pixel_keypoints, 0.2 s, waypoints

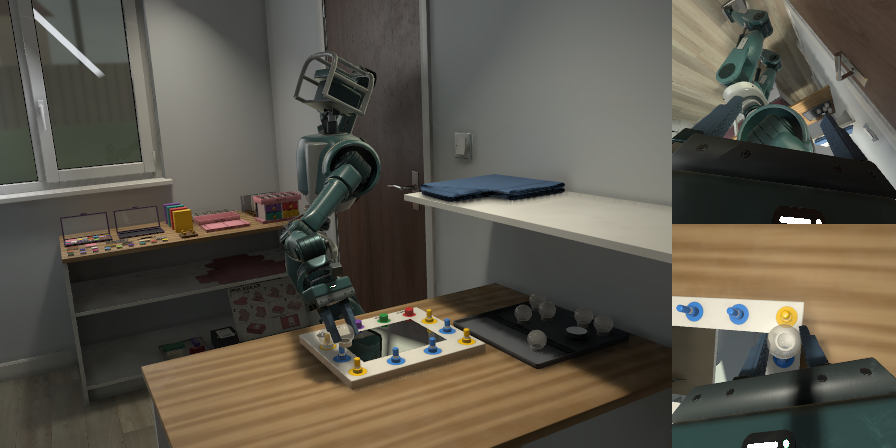R 20 246 1321, 38 91 -19, -75 18 -64, 42. L 9 -311 2399, 27 89 -36, 86 -39 -32, 110. Base. Camera 618, -6 -98 -21

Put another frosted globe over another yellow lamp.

R487591499515660496499670501 L493348500515374500488395500 B500500500
